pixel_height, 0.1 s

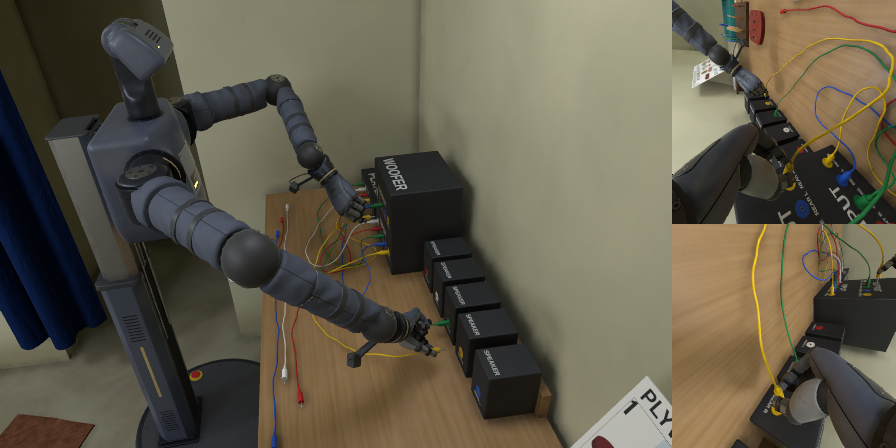R 150 850 807, 72 70 -6, -11 20 97, 1, tips 15 35 125, 16 58 126, 7 45 65, -10 42 58, -22 41 52. L 21 722 1192, 67 71 22, -12 -20 97, 1, tips 14 -36 124, 16 -59 126, 7 -44 65, -10 -42 57, -22 -41 52. Base. Camera 915, -4 53 85, 100 7 0

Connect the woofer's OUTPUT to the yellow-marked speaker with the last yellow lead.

R436351052500500500499t501508498i502492497m500500500r500500500l500500500 L368219180500499502499t501494498i501507498m500500500r500500500l501500499 B500500500
